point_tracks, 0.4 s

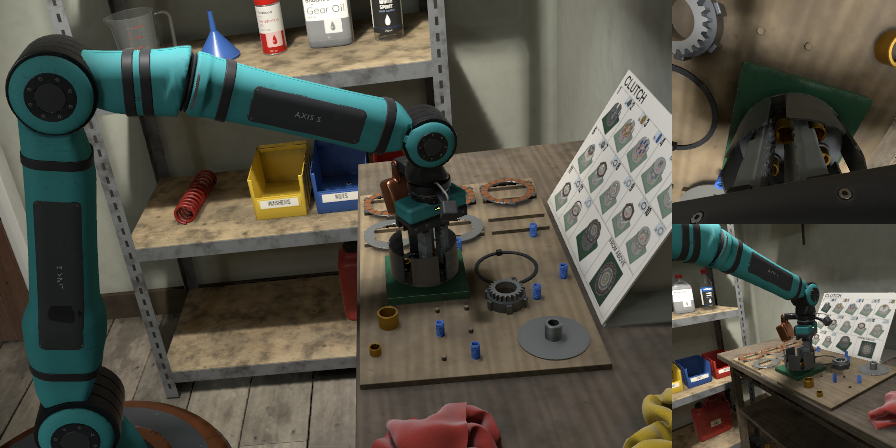R 168 58 1345, 13 87 48, -88 32 -36, 18. Camera 793, -13 -87 -48
0: (429.0, 194.2, 1.288)
1: (443.1, 253.2, 1.352)
2: (424.5, 260.8, 1.339)

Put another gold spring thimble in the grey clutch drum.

0: (429.7, 203.7, 1.297)
1: (443.0, 262.2, 1.360)
2: (426.0, 269.2, 1.348)
